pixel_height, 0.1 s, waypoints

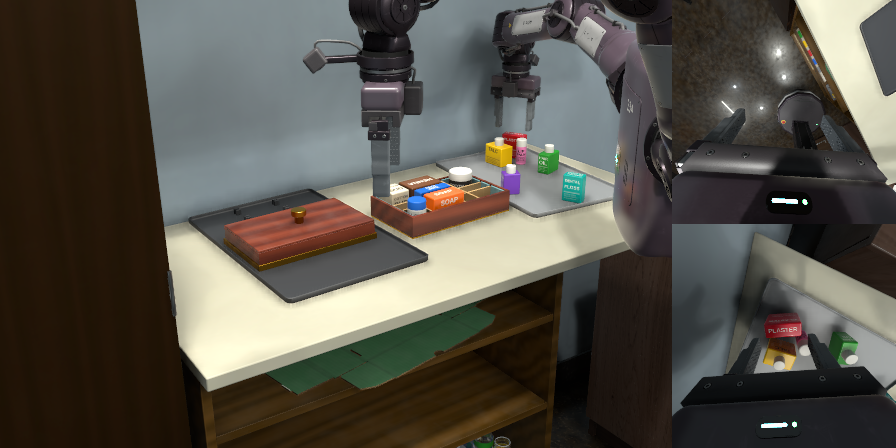R 421 588 2012, 0 100 0, 83 0 -55, 68. L 52 352 1012, 0 100 0, 17 0 99, 110. Base. Camera 682, -1 39 92, 100 4 0

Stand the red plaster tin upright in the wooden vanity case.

R515122094501503500500 L386170330500500500500 B500500500
